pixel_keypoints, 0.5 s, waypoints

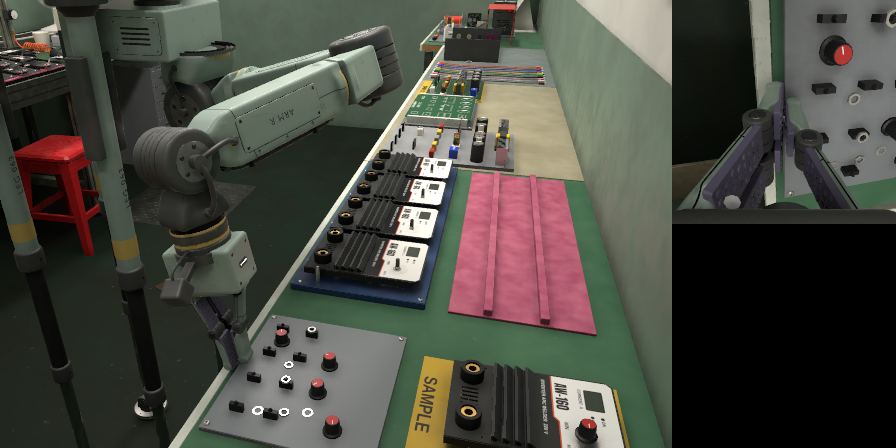R -119 153 682, 20 90 39, 94 -6 -33, 0. Base. Camera 1264, 0 -89 -45

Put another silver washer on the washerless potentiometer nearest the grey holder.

R374557502396684501408684503 B500500500
